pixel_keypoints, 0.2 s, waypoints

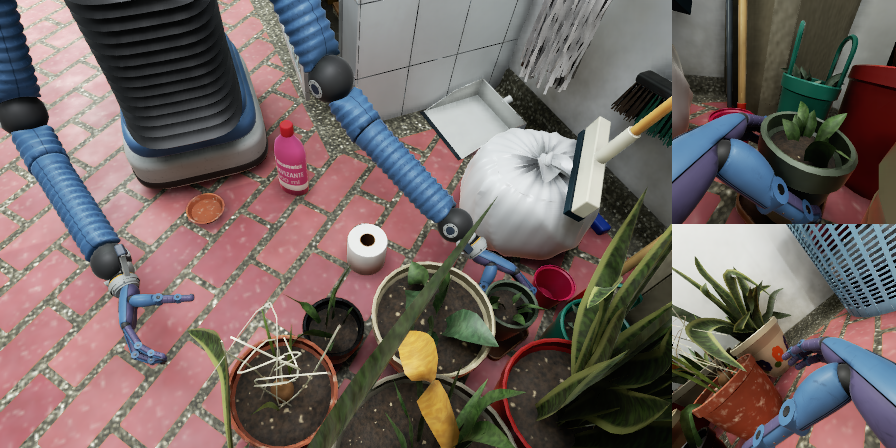R -349 221 937, 96 29 -4, -27 80 -54, 116, tips 15 -27 139, 23 111 142, 6 111 142, -11 111 137. L 402 209 1042, 4 100 -4, -100 4 7, 98, tips 15 14 141, 23 -99 142, 6 -98 143, -11 -95 138. Camera 1080, 0 -56 -83

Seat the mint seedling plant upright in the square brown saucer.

R288626501 L660560515641633514683632515t503473502i499517500m500509499r500505500
